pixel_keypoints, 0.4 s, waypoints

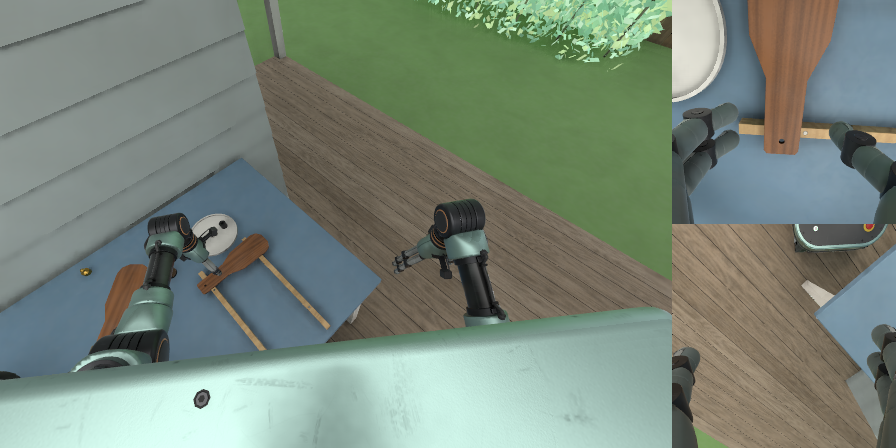R 237 107 713, 0 50 86, -99 9 -5, 126, tips 0 -75 146, 12 74 147, -12 74 147. L -407 127 854, 1 50 87, 73 59 -34, 69, tips 0 44 145, 12 -43 147, -12 -43 146. Base. Camera 917, 0 -50 -87

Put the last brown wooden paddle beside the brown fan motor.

R601528499t500500500i500500500m500500500 L361533509386571506370541509t500500500i500500500m500500500 B500500500
